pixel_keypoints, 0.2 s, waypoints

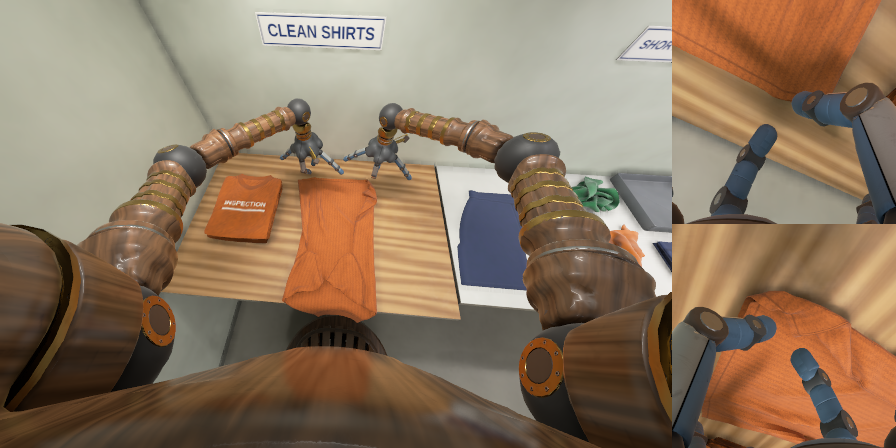R 182 -241 1012, -2 43 90, -34 85 -41, 27, tips 0 -23 179, 146 0 158, 0 23 179, -146 0 157. L -113 -261 1022, 5 44 90, -33 85 -40, 27, tips 0 24 179, 146 0 157, 0 -23 178, -143 0 160. Base. Head 5 60. Camera 1698, 0 -49 -87

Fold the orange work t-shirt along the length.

R543391500540413503537428498t500496500i500500500m500505500r501500500 L469384501470420498476406503t500507500i500500500m500493500r497500497 B500500500
